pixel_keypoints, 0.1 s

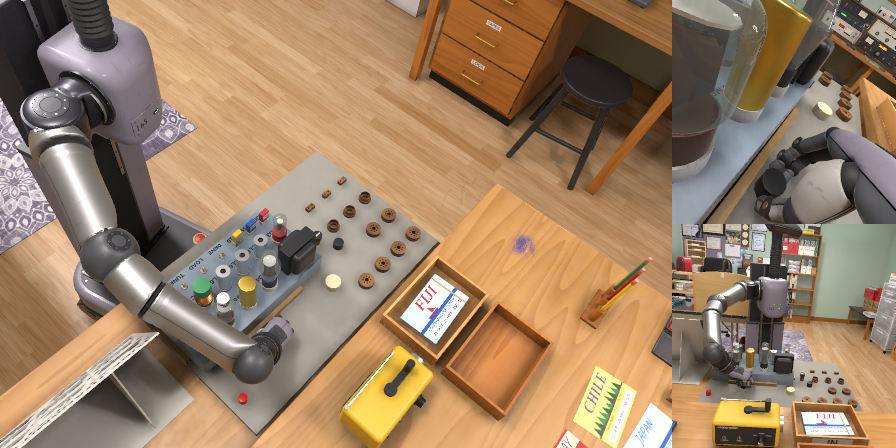R -144 230 1116, -33 35 88, 65 -59 48, 21, tips 12 21 105, 20 56 105, 5 54 105, -8 34 56. Base. Camera 1089, 11 -56 -82

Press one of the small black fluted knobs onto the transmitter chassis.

R444646494424672496436654494t500500500i500500501m500495500r500500500 B500500500
